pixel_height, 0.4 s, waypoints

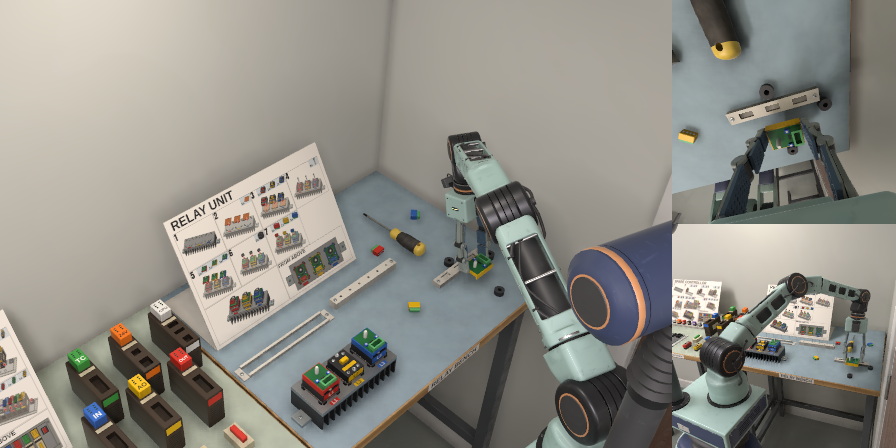R 367 1326 1430, 18 97 -18, 72 0 69, 57. Base. Camera 1382, 2 65 76, 100 -4 0

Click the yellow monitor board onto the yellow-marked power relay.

R455259103500533500490
